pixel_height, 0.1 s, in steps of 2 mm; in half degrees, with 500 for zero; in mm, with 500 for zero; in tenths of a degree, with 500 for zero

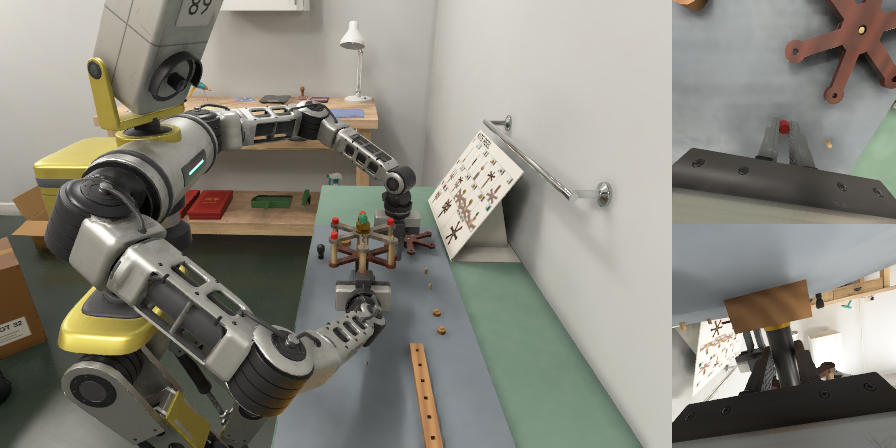R 58 542 831, 3 14 99, -100 0 3, 29. L 152 577 984, -1 100 1, 100 1 -3, 14. Base. Camera 1386, 0 44 90, 100 0 0

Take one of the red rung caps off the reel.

R361275422500500500471 L393259397500500499486 B500500500
